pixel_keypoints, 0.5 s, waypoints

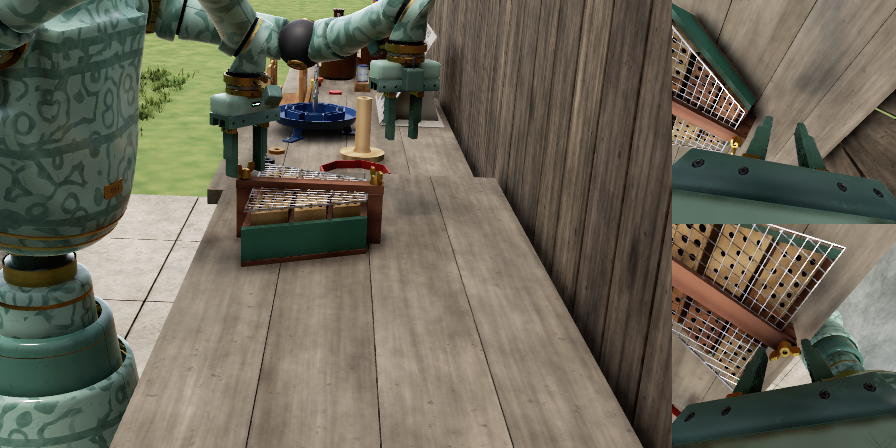R -147 -94 1462, -4 94 33, -67 22 -70, 48. L 112 -158 1542, -3 95 32, 94 -8 32, 32. Base. Camera 518, 4 -94 -33

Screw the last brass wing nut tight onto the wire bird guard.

R408303501412404506405420495 L568257500 B500500500
